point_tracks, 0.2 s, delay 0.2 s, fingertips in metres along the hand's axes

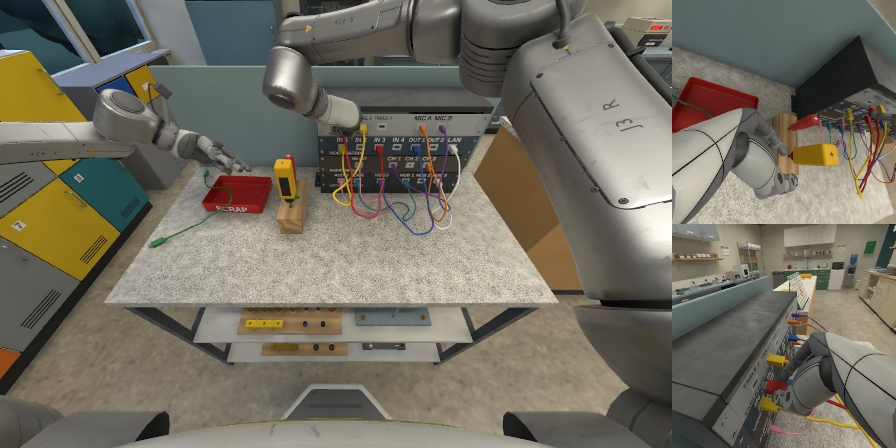R 20 -254 614, 1 9 100, 100 2 -1, 5, tips 16 37 134, 17 68 135, 7 49 68, -11 47 60. L -240 -144 571, 85 52 11, 0 21 -98, 17, tips 15 -27 134, 16 -74 136, 7 -47 80, -11 -43 71. Base. Head 0 48. Camera 1411, 0 -67 -75
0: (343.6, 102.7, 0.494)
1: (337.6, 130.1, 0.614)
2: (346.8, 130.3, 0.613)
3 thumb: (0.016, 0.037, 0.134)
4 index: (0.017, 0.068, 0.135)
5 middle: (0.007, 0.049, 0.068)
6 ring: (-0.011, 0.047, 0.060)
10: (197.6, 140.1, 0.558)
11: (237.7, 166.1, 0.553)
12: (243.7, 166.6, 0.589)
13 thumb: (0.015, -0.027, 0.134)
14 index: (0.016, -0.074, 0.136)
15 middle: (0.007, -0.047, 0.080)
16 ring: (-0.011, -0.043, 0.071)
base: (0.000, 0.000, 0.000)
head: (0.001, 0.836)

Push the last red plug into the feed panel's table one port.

0: (341.7, 103.0, 0.501)
1: (338.0, 128.5, 0.621)
2: (345.2, 129.0, 0.621)
3 thumb: (0.017, 0.052, 0.129)
4 index: (0.019, 0.054, 0.131)
10: (197.5, 140.1, 0.557)
11: (237.6, 166.1, 0.553)
12: (243.7, 166.6, 0.589)
13 thumb: (0.014, -0.026, 0.134)
14 index: (0.016, -0.075, 0.136)
15 middle: (0.006, -0.047, 0.081)
head: (0.001, 0.833)
